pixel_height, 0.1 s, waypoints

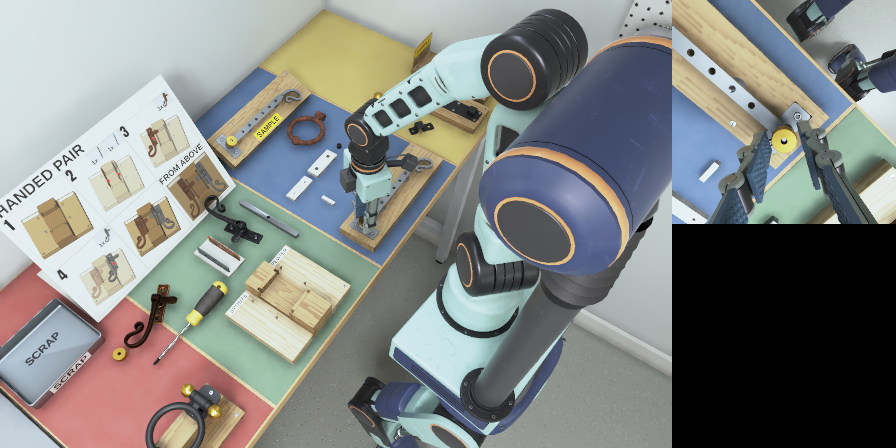R 55 980 667, 0 100 0, 39 0 -92, 31. Base. Camera 1045, 0 83 55, 100 1 0

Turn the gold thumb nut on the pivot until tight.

R364216065500468500500 B500501500
